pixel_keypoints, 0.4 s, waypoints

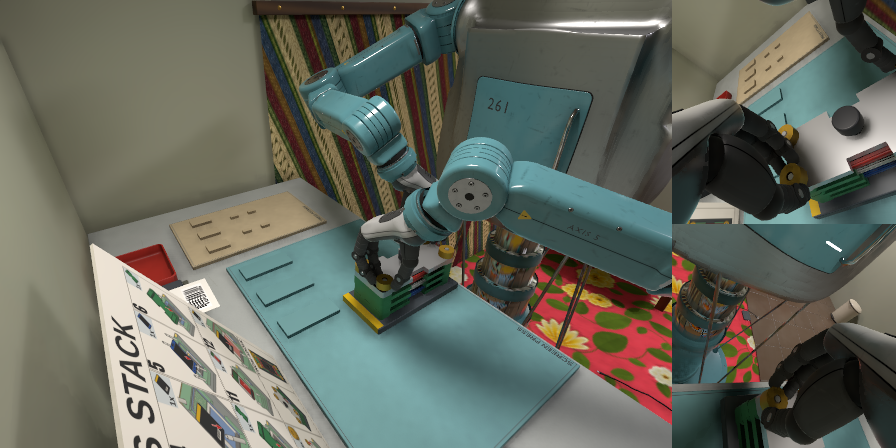R 158 18 638, -1 85 52, 99 7 -10, 18, tips 14 31 124, 24 64 125, 6 64 124. L 74 82 531, 1 86 51, 78 32 -55, 20, tips 16 -29 124, 23 -64 125, 6 -64 125. Base. Camera 443, 0 -86 -52

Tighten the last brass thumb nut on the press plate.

R596421501583508511591517491t502511497i499494498m500494498 L554474496548587499547571497t500489497i500504499m499505498 B500500500
